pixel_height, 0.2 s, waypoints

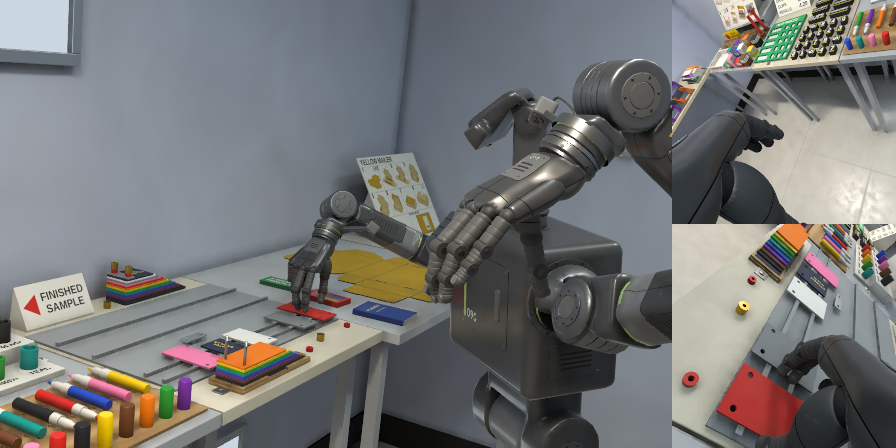R -3 516 1755, 0 100 0, -50 0 -87, 62, tips 15 8 125, 24 85 125, 6 85 126, -10 41 66, -21 40 59. L 171 201 794, 0 100 0, 95 0 31, 96, tips 15 12 123, 21 -106 124, 4 -106 125, -13 -107 122, -28 -104 102. Base. Camera 556, 2 19 98, 100 -10 0

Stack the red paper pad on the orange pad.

R310307025500500500499t500501500i500499500m500499500r500500500l500500500 L488285355500500500500
